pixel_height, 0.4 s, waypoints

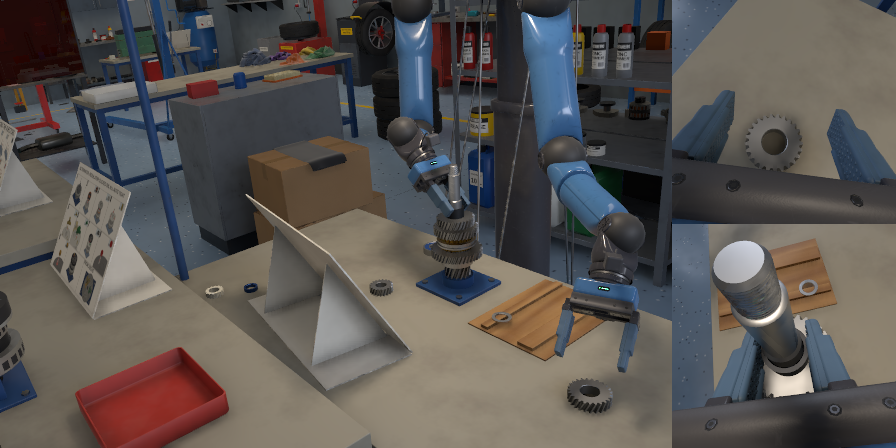R 212 495 1272, 41 64 -64, -84 0 -54, 39. L 346 604 833, -44 64 -63, -82 0 58, 85. Base. Camera 695, -4 37 93, 99 11 0

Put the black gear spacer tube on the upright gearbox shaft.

R454206199500500500516 L590354090 B500500500
